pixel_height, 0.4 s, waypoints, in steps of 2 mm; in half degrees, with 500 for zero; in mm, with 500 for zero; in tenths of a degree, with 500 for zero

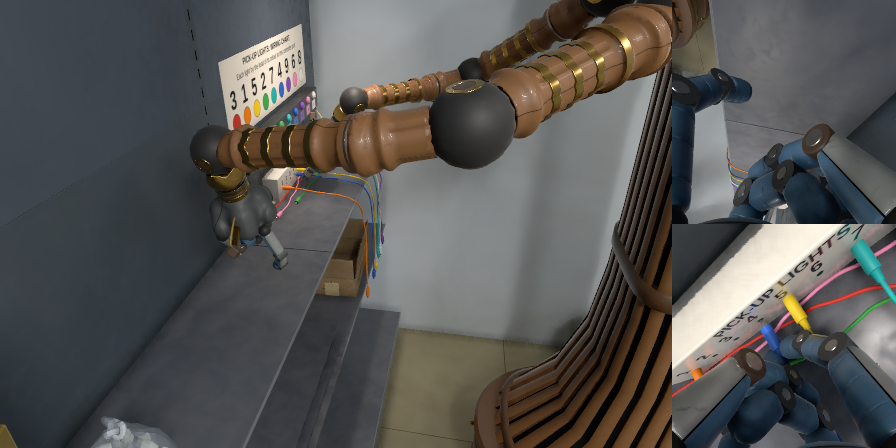R -123 617 1468, -55 83 13, 82 56 -9, 0, tips 0 27 137, 8 0 176, 0 -24 93, -13 0 179. L -186 537 886, 9 92 38, -70 34 -63, 0, tips 0 -29 136, 54 0 178, 0 21 87, -55 0 179. Base. Camera 1641, -2 48 88, 100 5 0

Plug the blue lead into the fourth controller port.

R304172513t500506487i487500491m500501511r512500493 L259248552500500500500t500496492i500500500m500500504r500500500 B500500500
